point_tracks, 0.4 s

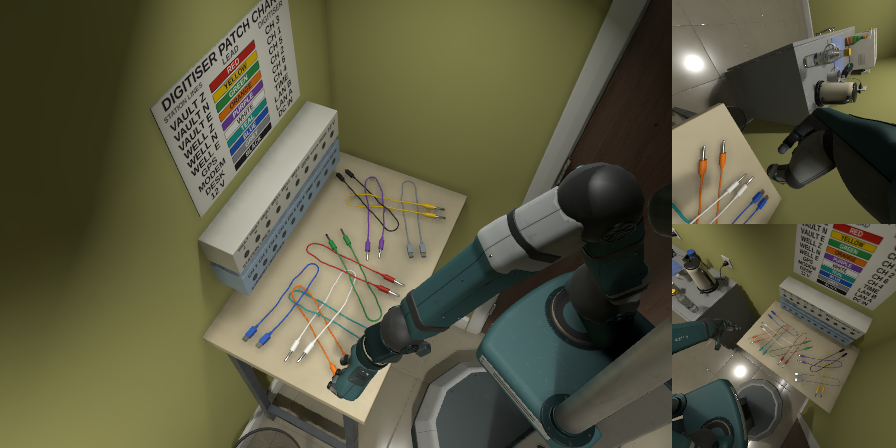R 9 296 987, -31 7 95, -44 87 -22, 11, tips 15 29 124, 15 65 125, 6 43 74. Base. Camera 2004, -4 -57 -82
0: (361.1, 384.1, 0.874)
1: (342.7, 362.9, 0.990)
2: (336.1, 377.1, 0.984)
3: (0.015, 0.029, 0.124)
4: (0.015, 0.065, 0.125)
5: (0.006, 0.043, 0.074)
base: (0.000, 0.000, 0.000)

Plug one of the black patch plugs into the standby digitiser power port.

0: (361.2, 384.1, 0.873)
1: (342.9, 362.8, 0.990)
2: (336.1, 377.1, 0.984)
3: (0.015, 0.028, 0.124)
5: (0.006, 0.043, 0.073)
base: (0.032, -0.004, -0.232)
